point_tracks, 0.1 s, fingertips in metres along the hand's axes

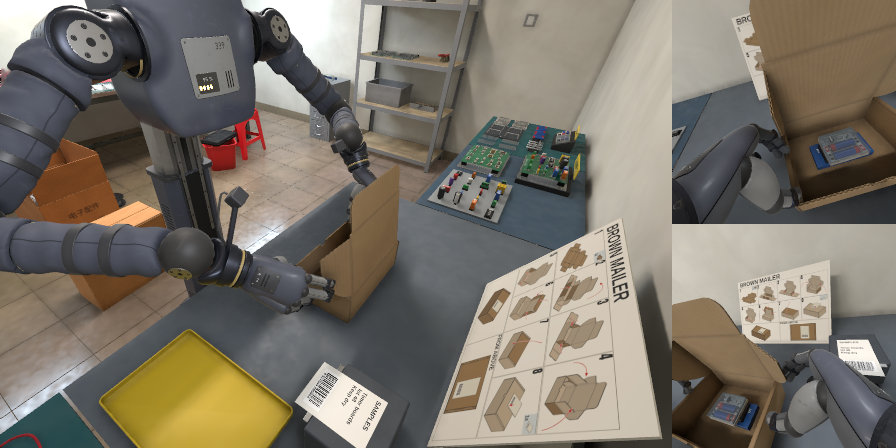R -43 100 584, 40 18 90, 83 36 -43, 52, tips 15 14 125, 23 82 126, 7 80 125, -10 40 66, -21 39 60. L 71 -6 824, -26 93 27, -89 -33 31, 50, tips 15 -14 124, 24 -79 126, 6 -79 125, -10 -40 66, -22 -39 60. Base. Camera 557, 5 -81 -58
0: (274.5, 275.2, 0.476)
1: (296.3, 268.9, 0.600)
2: (327.5, 285.8, 0.569)
3 thumb: (0.015, 0.014, 0.125)
4 index: (0.023, 0.082, 0.126)
5 middle: (0.007, 0.080, 0.125)
6 ring: (-0.010, 0.040, 0.066)
7 little: (-0.021, 0.039, 0.060)
10: (375.5, 175.9, 0.792)
11: (350.0, 216.3, 0.835)
12: (374.7, 225.2, 0.813)
13 thumb: (0.015, -0.014, 0.124)
14 index: (0.024, -0.079, 0.126)
15 middle: (0.006, -0.079, 0.125)
16 ring: (-0.010, -0.040, 0.066)
17 little: (-0.022, -0.039, 0.060)
base: (0.000, 0.000, 0.000)

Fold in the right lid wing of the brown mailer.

0: (275.6, 257.8, 0.504)
1: (300.2, 256.5, 0.626)
2: (327.9, 272.6, 0.592)
3 thumb: (0.015, 0.013, 0.125)
4 index: (0.024, 0.079, 0.126)
5 middle: (0.007, 0.079, 0.125)
6 ring: (-0.011, 0.040, 0.066)
7 little: (-0.021, 0.038, 0.059)
10: (374.8, 179.5, 0.798)
11: (349.1, 219.1, 0.842)
12: (373.6, 228.3, 0.821)
13 thumb: (0.013, -0.014, 0.124)
14 index: (0.023, -0.080, 0.126)
15 middle: (0.006, -0.079, 0.126)
17 little: (-0.021, -0.039, 0.060)
